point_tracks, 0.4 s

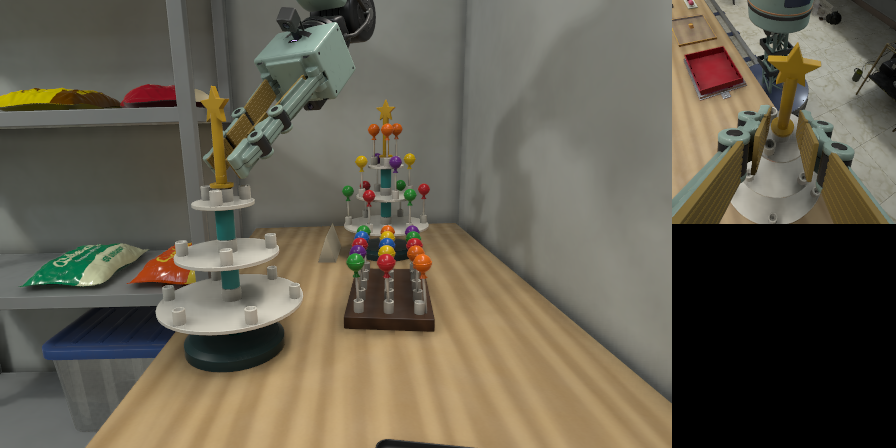R -134 -89 557, -43 77 -48, -82 -11 57, 32. Base. Camera 296, -3 -97 -23
0: (278.1, 97.5, 0.615)
1: (246.6, 155.4, 0.543)
2: (219.2, 154.8, 0.572)
base: (0.000, 0.000, 0.000)

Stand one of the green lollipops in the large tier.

0: (300.2, 88.9, 0.618)
1: (278.8, 156.3, 0.561)
2: (252.4, 156.6, 0.593)
